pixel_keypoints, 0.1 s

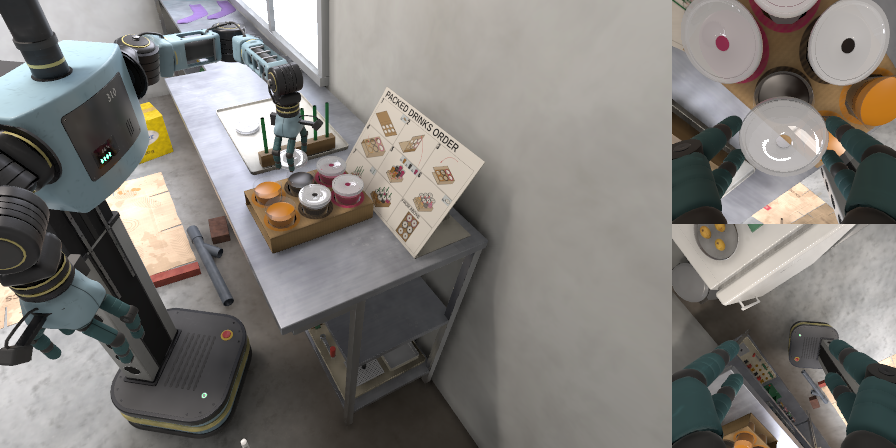R -334 162 558, -1 71 70, -100 -5 3, 84, tips 18 -50 132, 19 50 131, -19 50 131, -19 -50 131. L -122 -187 1111, -1 71 70, -30 67 -68, 77, tips 19 46 131, 19 -47 131, -19 -48 131, -19 47 131. Base. Camera 1698, 1 -71 -70

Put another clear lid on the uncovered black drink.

R219596500i500500500m500500500r500500500 L457348507454417512464394502t500498500i500504500m500505500r500495500 B500500500
